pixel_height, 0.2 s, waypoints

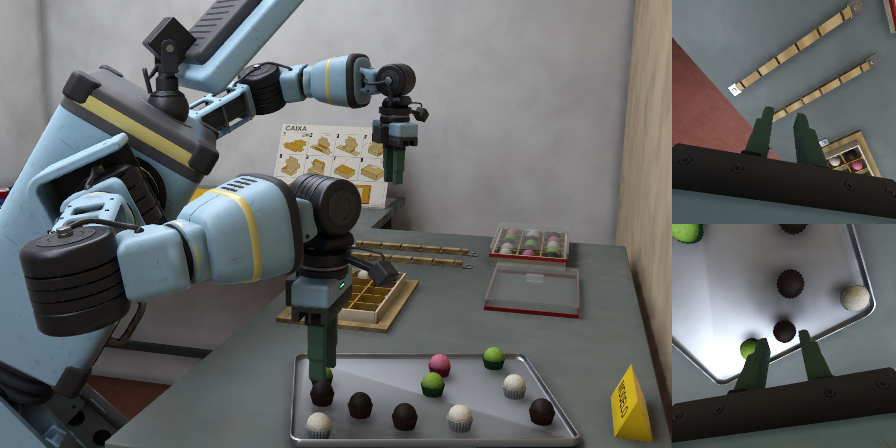R -13 401 989, 0 100 0, -28 0 -96, 35. L 127 287 1769, 0 100 0, 48 0 -88, 25. Base. Camera 458, 0 22 98, 100 -1 0

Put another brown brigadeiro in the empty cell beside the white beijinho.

R322366053500500500500 L392177171500500500500 B500500500
